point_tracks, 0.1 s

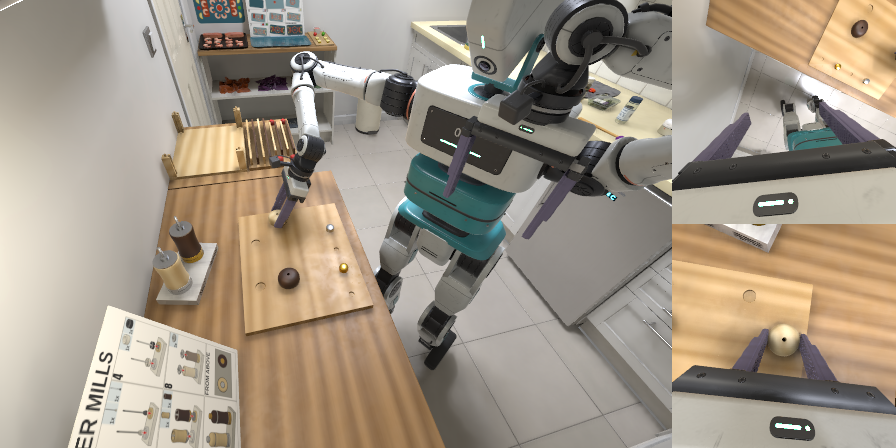R -185 -23 974, -46 70 54, -27 -69 67, 57. L 253 -27 513, -4 70 71, -73 -51 46, 128. Base. Camera 719, 4 -70 -71
0: (290.8, 186.5, 0.908)
1: (278.2, 224.1, 0.948)
2: (274.8, 207.6, 0.999)
10: (520.7, 143.2, 0.428)
11: (447.0, 186.9, 0.547)
12: (532.5, 230.0, 0.479)
base: (0.000, 0.000, 0.000)

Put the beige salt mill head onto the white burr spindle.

0: (290.3, 185.8, 0.904)
1: (277.4, 222.4, 0.948)
2: (274.5, 208.4, 0.992)
